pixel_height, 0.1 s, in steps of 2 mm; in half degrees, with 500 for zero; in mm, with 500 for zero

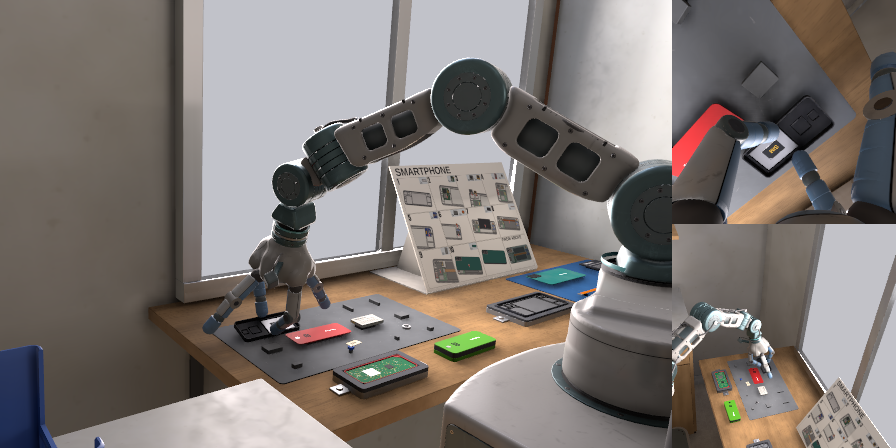R -93 376 962, -18 96 23, -59 -29 75, 28, tips 0 -20 158, 116 0 145, 0 26 156, -115 0 145. Camera 1162, 1 21 98, 100 -5 0

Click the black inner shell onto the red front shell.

R269317392500500500485t500506498i493500505m500495498r507500505
